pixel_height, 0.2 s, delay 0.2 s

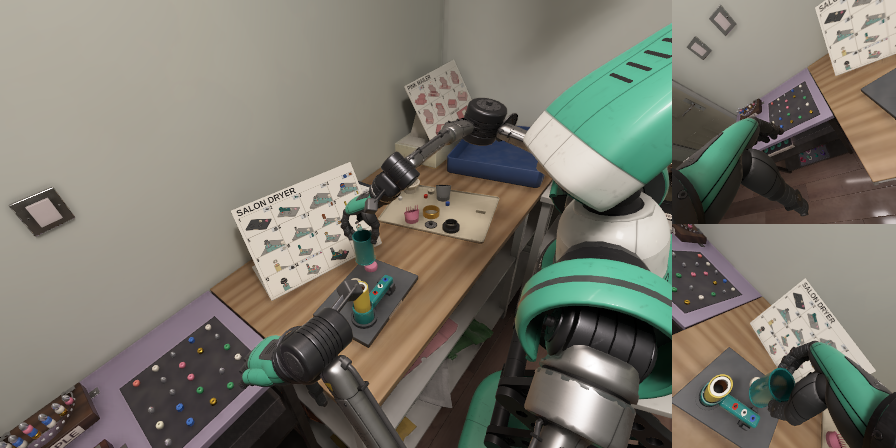R -14 554 681, 1 100 0, -85 1 53, 44, tips 15 17 124, 24 76 125, 6 76 125, -10 43 55, -22 42 51. L -150 521 294, 0 100 0, 85 0 -52, 96, tips 15 12 123, 21 -106 124, 4 -106 125, -13 -107 122, -28 -104 102. Base. Camera 799, -9 59 80, 99 15 0

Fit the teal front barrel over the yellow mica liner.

R355258237500499501485t501515498i499493499m500493498r500500500l500500500 L290381278500500500500 B500500500
